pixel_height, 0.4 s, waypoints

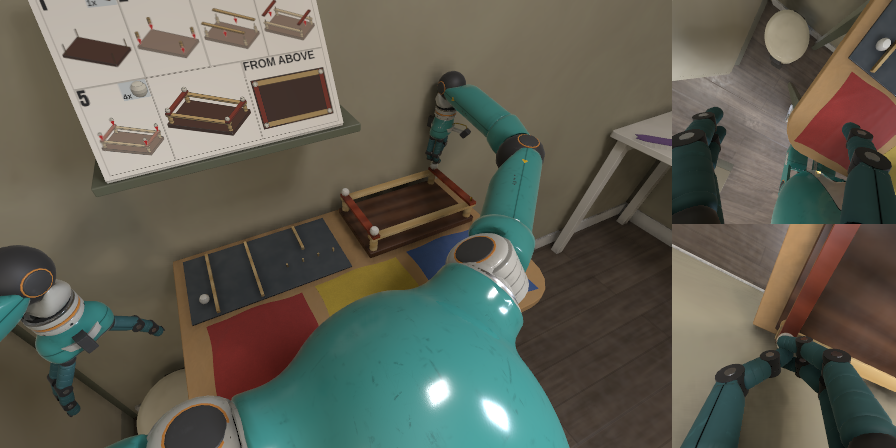R 300 603 919, 0 100 4, -61 3 -79, 0, tips 0 1 140, 12 1 143, -12 0 144. L -376 535 239, 0 100 1, 60 -1 80, 126, tips 0 75 145, 12 -74 147, -12 -74 147. Base. Camera 719, -2 69 72, 100 3 0

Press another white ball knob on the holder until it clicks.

R435157118500500500501t500492503i500508504m500508504 L114363183501502500500 B500500500
